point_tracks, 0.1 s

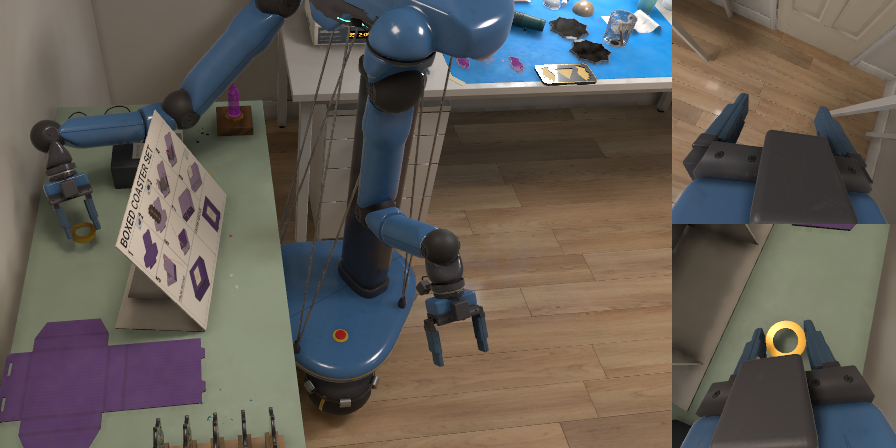R -584 12 1658, 30 94 14, -86 33 -40, 54. L 256 264 1478, 20 97 11, -93 23 -30, 94. Base. Camera 1288, 6 -69 -72
0: (63.3, 178.8, 1.641)
1: (97.5, 222.9, 1.673)
2: (65.8, 233.7, 1.644)
10: (448.9, 295.1, 1.464)
11: (435.1, 359.1, 1.461)
12: (483.6, 343.5, 1.495)
base: (0.000, 0.000, 0.000)

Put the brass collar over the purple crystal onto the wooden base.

0: (63.6, 178.8, 1.640)
1: (95.6, 223.8, 1.671)
2: (68.0, 233.0, 1.645)
10: (448.9, 295.1, 1.464)
11: (435.1, 359.1, 1.461)
12: (483.6, 343.6, 1.495)
